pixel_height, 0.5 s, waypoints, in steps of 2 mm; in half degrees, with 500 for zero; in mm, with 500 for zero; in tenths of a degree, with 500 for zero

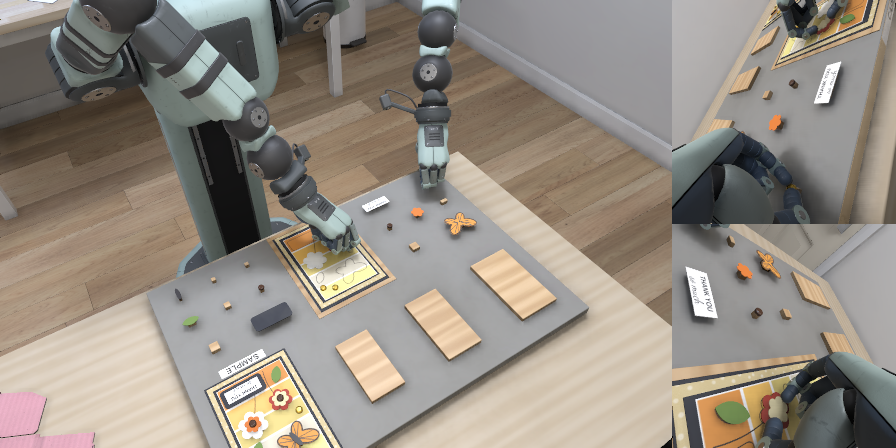R -36 695 600, 1 100 0, 88 0 -48, 9, tips 14 23 90, 15 53 90, 5 36 58, -8 35 51. L 134 691 749, 0 100 0, -1 0 100, 1, tips 14 -28 90, 16 -46 92, 5 -37 60, -8 -34 53. Base. Camera 1516, -4 73 68, 100 5 0

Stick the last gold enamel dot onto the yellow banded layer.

R334246409500500500517t499490501i498512501m500500504r500499504 L423182412500500500499t500498499i500502499m500500498r500499498 B500500500
